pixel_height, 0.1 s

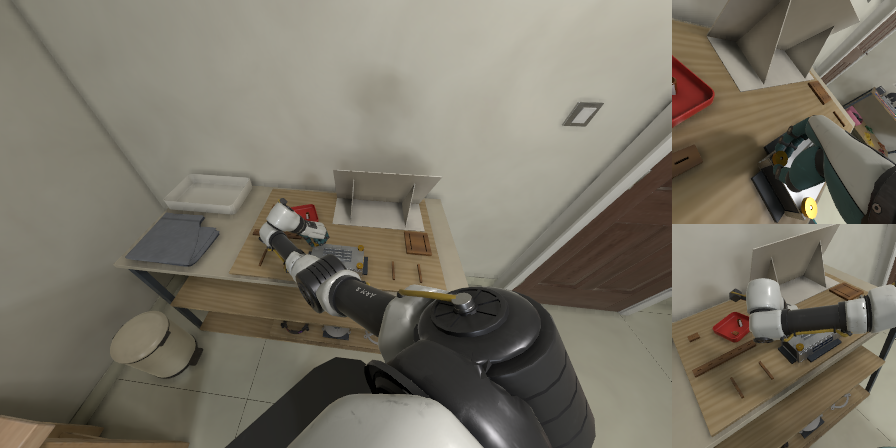R -79 681 566, 0 100 1, 93 0 37, 15, tips 14 32 124, 24 62 125, 6 62 124, -10 43 56, -22 42 51. Base. Head -39 45. Camera 760, 0 71 70, 100 0 0

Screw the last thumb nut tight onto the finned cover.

R315242080499500500485t506523492i498485495m500491496r500500500l501500500 B500500500
